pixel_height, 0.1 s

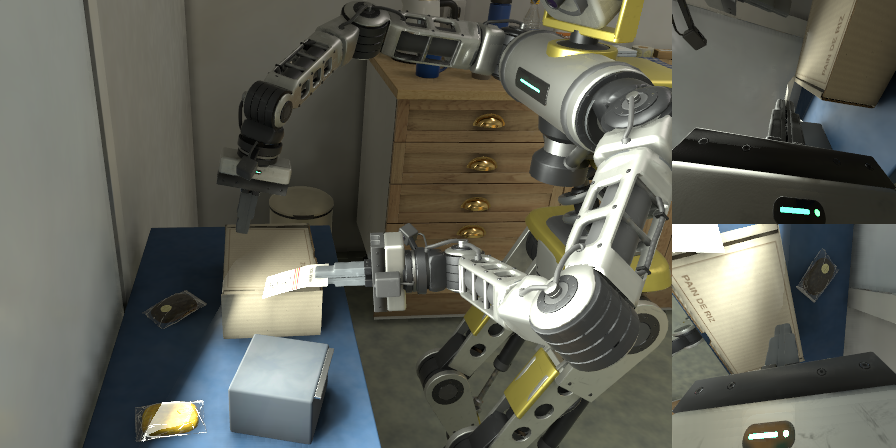R -133 481 929, -20 98 -3, -97 -20 -13, 0. L 3 496 802, -99 12 3, 12 99 0, 0. Base. Camera 625, 2 45 89, 100 -4 0

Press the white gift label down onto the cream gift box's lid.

R242224143500500500500 L309254128500492500499 B500500500
